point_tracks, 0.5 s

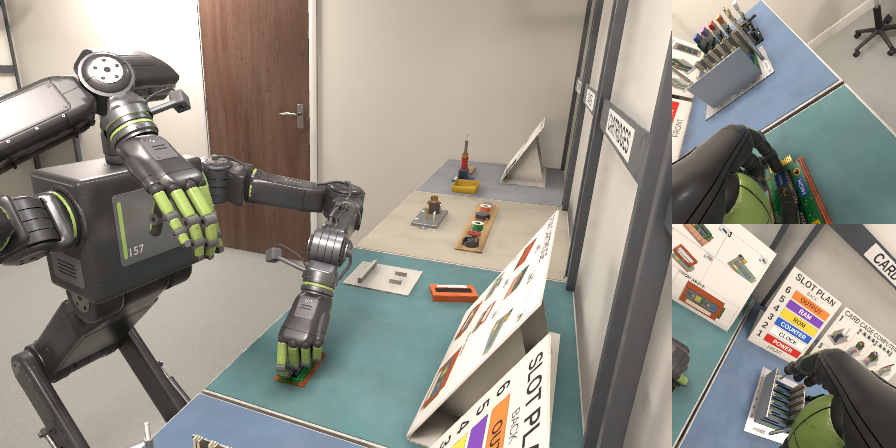R -206 17 654, -1 95 33, 84 19 -52, 96, tips 15 -12 123, 21 106 124, 4 106 125, -13 107 122, -28 104 102. L -73 257 863, -5 93 37, 33 -33 88, 20, tips 17 -22 107, 17 -69 108, 6 -45 63, -10 -42 56, -22 -41 51. Base. Camera 538, 1 -95 -33
0: (173.8, 147.4, 0.615)
1: (155.0, 227.6, 0.684)
2: (212.8, 244.8, 0.624)
3: (0.015, -0.012, 0.123)
4: (0.021, 0.106, 0.124)
5: (0.004, 0.106, 0.125)
6: (-0.013, 0.107, 0.122)
7: (-0.028, 0.104, 0.102)
10: (295.3, 309.0, 0.819)
11: (298.5, 360.5, 0.881)
12: (289.3, 373.9, 0.846)
13: (0.017, -0.022, 0.107)
14: (0.017, -0.069, 0.108)
15: (0.006, -0.045, 0.063)
16: (-0.010, -0.042, 0.056)
17: (-0.022, -0.041, 0.051)
base: (0.000, 0.000, 0.000)

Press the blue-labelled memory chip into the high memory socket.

0: (173.9, 147.3, 0.615)
1: (155.1, 227.5, 0.684)
2: (212.9, 244.7, 0.624)
10: (295.3, 308.9, 0.819)
11: (298.9, 359.8, 0.883)
12: (288.8, 374.6, 0.844)
13: (0.016, -0.018, 0.107)
14: (0.016, -0.072, 0.108)
16: (-0.011, -0.042, 0.056)
17: (-0.021, -0.041, 0.051)
